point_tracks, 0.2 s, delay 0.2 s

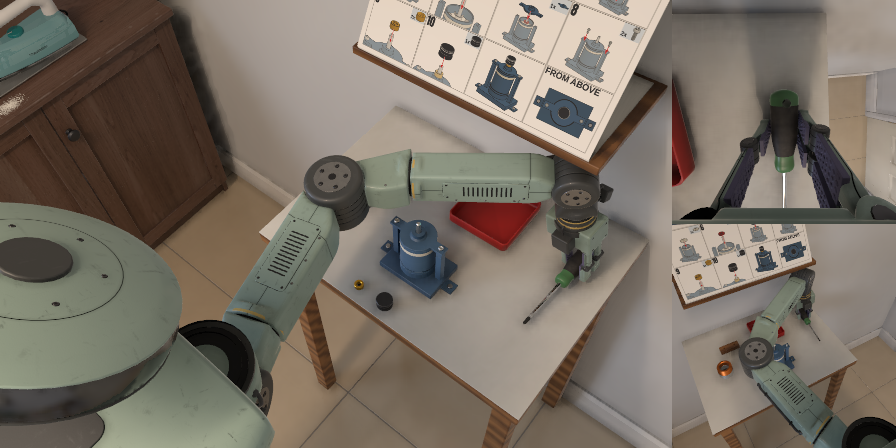R 432 66 1177, 31 54 78, 66 47 -59, 32. Base. Camera 1064, -10 -58 -81
0: (575.8, 223.6, 1.083)
1: (564.6, 252.7, 1.192)
2: (589.9, 267.5, 1.162)
base: (0.000, 0.000, 0.000)

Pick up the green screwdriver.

0: (571.3, 225.0, 1.083)
1: (569.3, 259.5, 1.181)
2: (579.4, 265.6, 1.168)
